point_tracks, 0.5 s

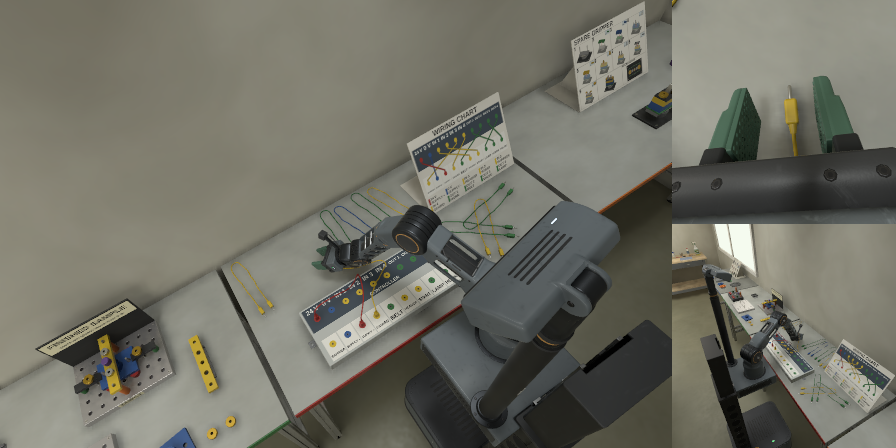R -57 123 1450, -74 17 65, 28 -80 53, 46. Base. Camera 1287, -13 -57 -81
0: (344.4, 253.6, 1.372)
1: (315.9, 265.8, 1.433)
2: (321.5, 250.0, 1.467)
base: (0.000, 0.000, 0.000)

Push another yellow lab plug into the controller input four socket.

0: (345.9, 258.7, 1.395)
1: (319.0, 266.8, 1.464)
2: (322.5, 257.4, 1.484)
